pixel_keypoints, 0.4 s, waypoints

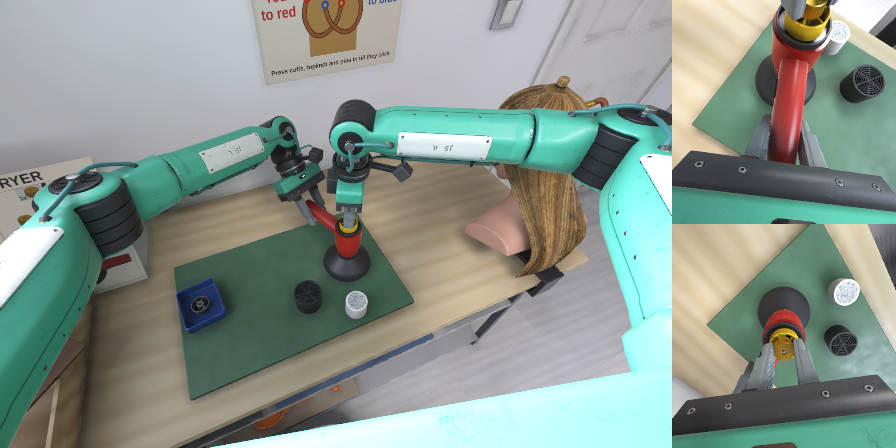R 28 -15 652, 0 65 76, -10 76 -65, 24. L -45 -19 754, 42 84 36, -69 55 -48, 31. Base. Head -9 49. Camera 668, 0 -65 -76

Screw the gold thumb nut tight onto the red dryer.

R515421502516479494508495507 L458421500478490510484484490 B500500500
